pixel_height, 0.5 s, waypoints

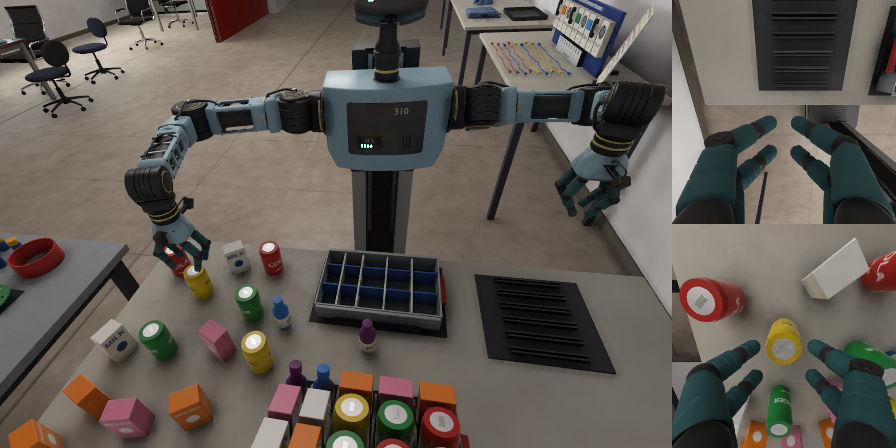R -393 577 558, 0 100 -1, 99 0 -17, 48, tips 19 -32 131, 19 32 131, -19 32 131, -19 -32 131. L 485 473 566, 0 100 0, -98 0 18, 14, tips 18 15 131, 19 -15 131, -19 -16 131, -19 15 131. Base. Camera 703, -4 66 75, 100 6 0

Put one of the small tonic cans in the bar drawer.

R193270085500500500501t500500500i500500500m500500500r500500500 L578205230500500500501i500500500m500500500r500500500 B500500500
